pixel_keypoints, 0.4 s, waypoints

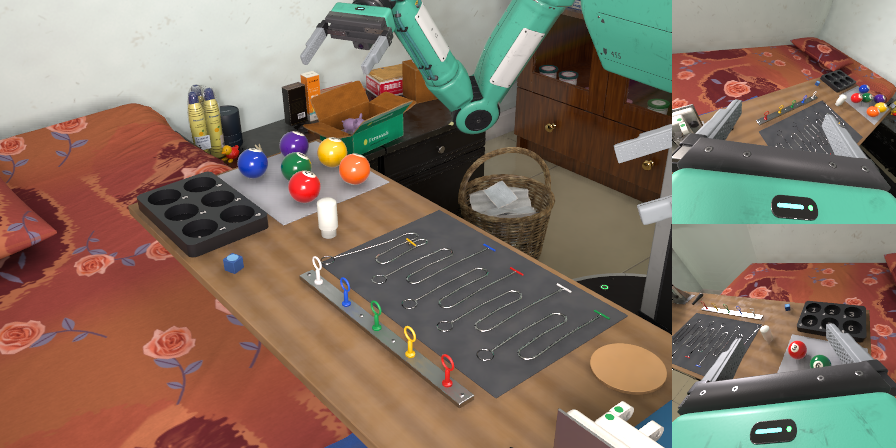R 1 -279 1324, -44 78 -45, -86 -23 46, 110. L 315 -46 807, -91 29 31, 10 -57 82, 110. Camera 672, -6 -86 -51

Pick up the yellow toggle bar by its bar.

R529195493524273504483263484 L881384511776413492786468546
